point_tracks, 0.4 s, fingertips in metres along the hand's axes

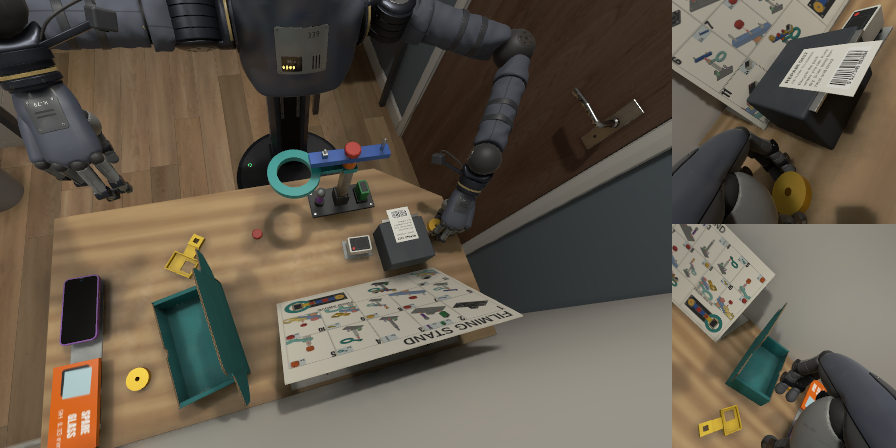R -341 -80 477, -12 36 93, 40 87 -29, 44, tips 15 17 124, 24 76 125, 6 76 126, -10 40 66, -21 39 59. L 282 7 866, -13 38 92, 28 -88 40, 38, tips 15 -16 125, 24 -68 126, 6 -70 126, -10 -40 66, -22 -39 59. Base. Camera 784, 12 -36 -92
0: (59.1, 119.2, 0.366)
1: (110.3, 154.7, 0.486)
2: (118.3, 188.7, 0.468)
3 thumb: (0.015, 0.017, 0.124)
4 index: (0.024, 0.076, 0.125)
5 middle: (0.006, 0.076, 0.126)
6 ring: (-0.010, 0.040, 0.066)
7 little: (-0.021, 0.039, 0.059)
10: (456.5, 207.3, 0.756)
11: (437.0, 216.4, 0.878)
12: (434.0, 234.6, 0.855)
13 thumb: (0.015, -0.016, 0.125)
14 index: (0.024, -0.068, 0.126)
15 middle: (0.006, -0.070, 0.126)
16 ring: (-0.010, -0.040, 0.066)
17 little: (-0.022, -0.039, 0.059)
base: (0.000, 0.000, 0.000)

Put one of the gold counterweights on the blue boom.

0: (59.3, 119.4, 0.366)
1: (110.4, 154.9, 0.486)
2: (118.4, 188.8, 0.468)
4 index: (0.024, 0.077, 0.125)
6 ring: (-0.010, 0.040, 0.065)
10: (457.3, 206.6, 0.753)
11: (437.2, 218.6, 0.871)
12: (435.1, 231.3, 0.855)
13 thumb: (0.017, -0.040, 0.119)
14 index: (0.023, -0.057, 0.123)
15 middle: (0.006, -0.061, 0.122)
16 ring: (-0.010, -0.040, 0.062)
17 little: (-0.020, -0.039, 0.056)
